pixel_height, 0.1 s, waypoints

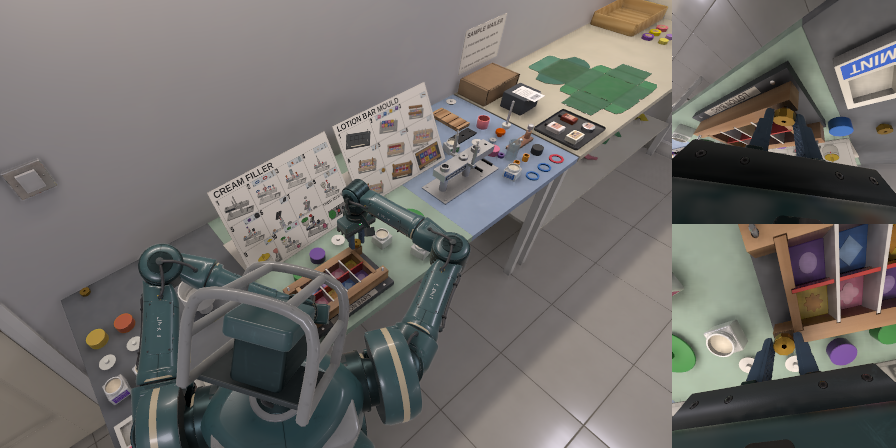R 18 978 824, 0 100 0, -79 0 -61, 28. L -110 977 573, 5 88 47, -99 0 12, 28. Base. Camera 1056, -3 73 68, 100 5 0

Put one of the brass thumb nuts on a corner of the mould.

R356242075500500500491 L311314077500500500511 B500499500
